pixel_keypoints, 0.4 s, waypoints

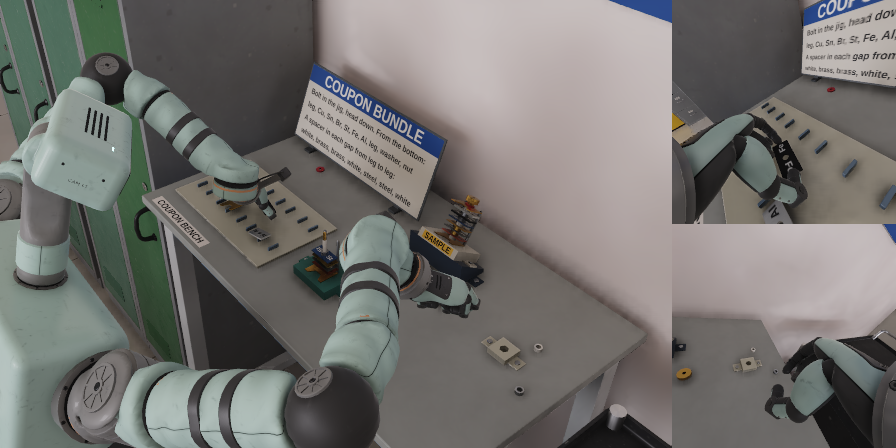R 160 125 1116, 8 51 86, 98 13 -17, 11, tips 15 23 90, 14 56 91, 5 37 62. L -136 -32 1534, 39 61 69, 40 56 -73, 26, tips 14 -13 91, 13 -67 91, 5 -37 55. Base. Camera 937, 0 -79 -61

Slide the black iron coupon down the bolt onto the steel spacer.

R612571500599625500617629500t500500501i500500500m500500500 L420415434452482444445469437t500496499i501506499m500499498 B500500500
